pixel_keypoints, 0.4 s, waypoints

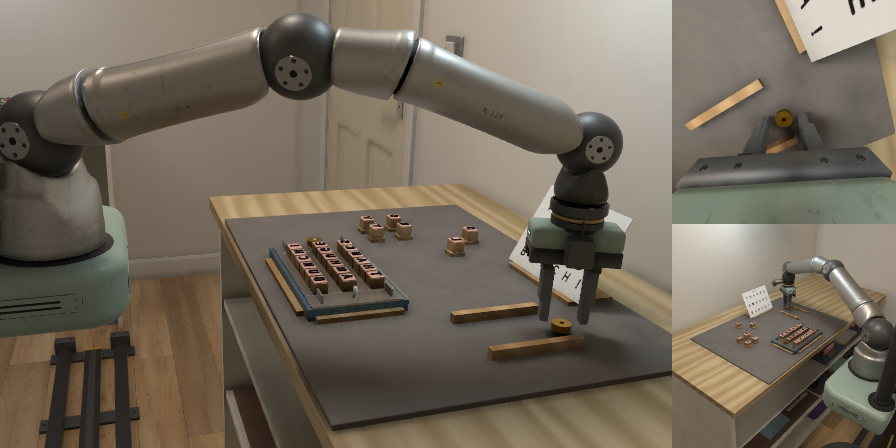R 298 115 883, -3 95 31, 99 7 -11, 39. Base. Camera 411, 3 -95 -31

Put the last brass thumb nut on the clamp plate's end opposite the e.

R736515505716641502731644507 B500500500
